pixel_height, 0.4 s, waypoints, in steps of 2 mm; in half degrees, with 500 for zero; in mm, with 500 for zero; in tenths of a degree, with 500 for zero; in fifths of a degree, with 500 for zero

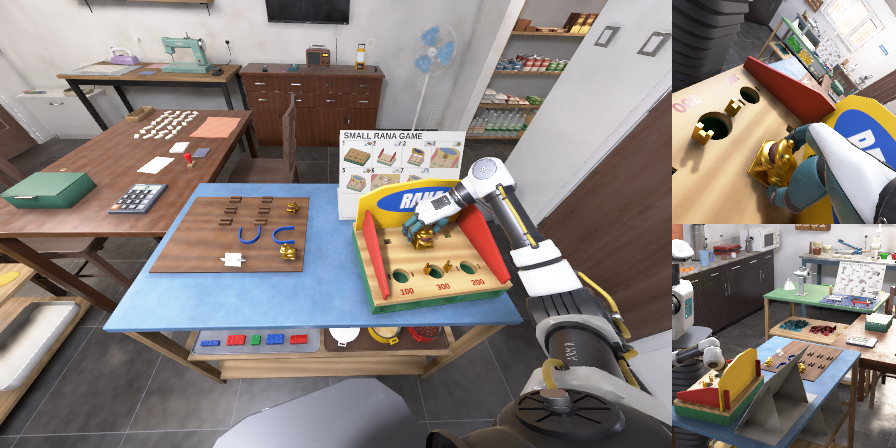R 260 489 436, -6 99 8, -99 -5 -15, 51, tips 15 15 124, 24 80 126, 6 82 126, -10 42 56, -22 41 51. Base. Head -17 41. Camera 1376, 2 72 70, 100 -2 0

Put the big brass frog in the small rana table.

R419234443500500500516t500490500i500507500m500507500r500498504l500500503 B500500500
